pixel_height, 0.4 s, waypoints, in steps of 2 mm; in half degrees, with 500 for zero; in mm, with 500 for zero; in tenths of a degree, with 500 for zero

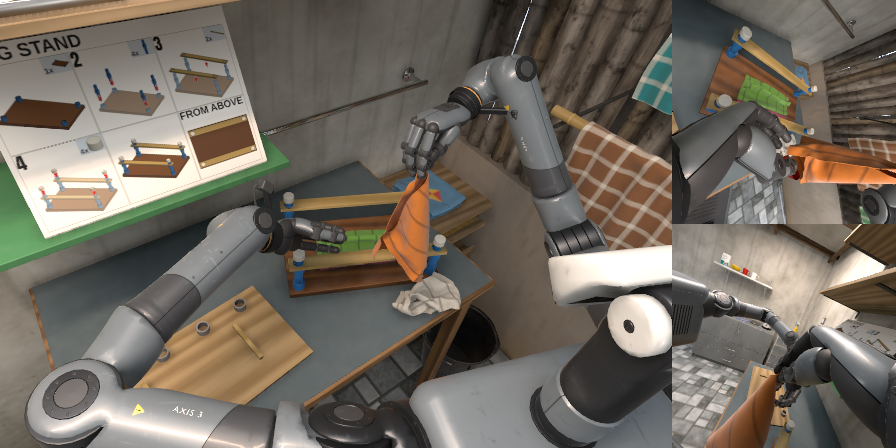R 191 495 636, -27 84 -47, -79 -47 -39, 0, tips 14 46 124, 24 53 125, 6 53 127, -13 48 121. L 47 649 606, 99 13 -4, 6 -67 -74, 26, tips 16 -25 124, 25 -68 125, 6 -68 125, -15 -69 121. Base. Camera 1730, 5 71 70, 100 -7 0

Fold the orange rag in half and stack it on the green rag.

R421169617t507531485i499481491m500486493r500501500 L337235540500500500501t500500501i500500500m500501500r500500500 B500500500
